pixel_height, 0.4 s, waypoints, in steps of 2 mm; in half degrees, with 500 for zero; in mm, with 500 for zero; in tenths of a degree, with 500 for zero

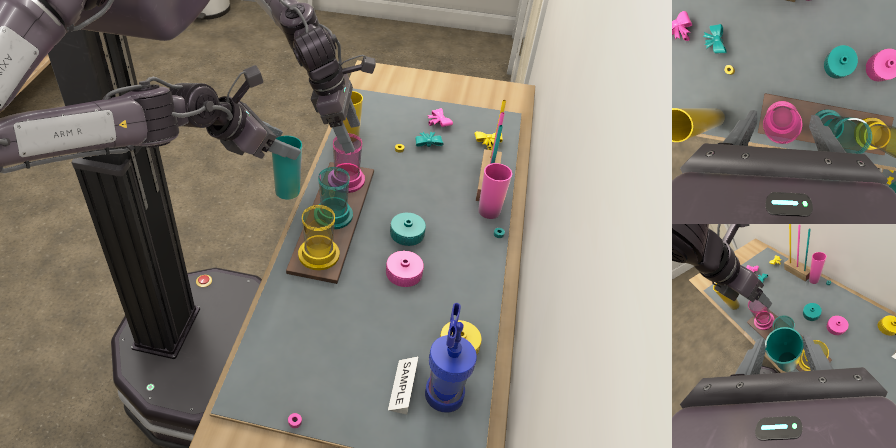R -89 760 961, 63 67 40, 54 0 -84, 55. L 36 870 1132, 35 94 -4, -15 2 -99, 76. Base. Camera 1823, 0 71 71, 100 -1 0

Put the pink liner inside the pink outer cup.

R321121533502476498490 L400128494503477489500 B500500500
